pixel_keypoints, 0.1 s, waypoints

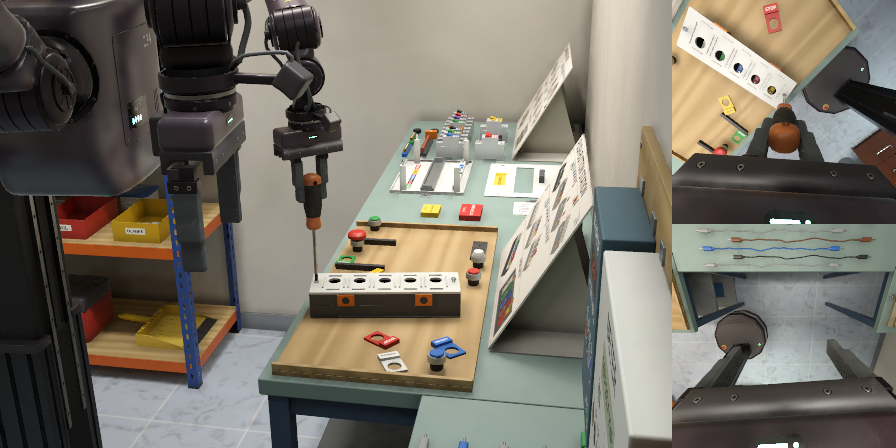R -114 8 796, 4 93 36, -14 36 -92, 110. L -44 -54 1504, 5 94 34, -90 19 -38, 31. Base. Camera 711, -4 -93 -35

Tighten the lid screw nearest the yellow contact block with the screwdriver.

R366321500396475500357551500 L467354496469459491474448504 B500500500
